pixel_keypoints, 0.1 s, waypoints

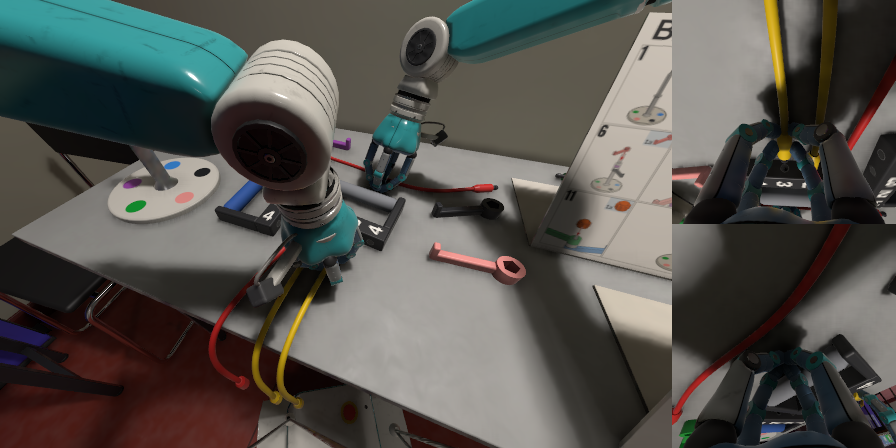R 85 -78 444, -24 80 55, -47 40 -79, 1, tips 0 -7 122, 8 0 123, 0 7 121, -8 0 122. L -8 53 320, 12 56 82, -95 30 -7, 16, tips 0 14 122, 12 0 122, 0 -16 122, -17 0 122. Base. Head -8 48. Camera 295, 0 -67 -74

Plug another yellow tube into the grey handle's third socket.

R566346500542439495539441505t500502499i493500497m500498500r505500498 L479474507488556506501549503t500483490i477500484m500525484r524500485 B499500500 E501500
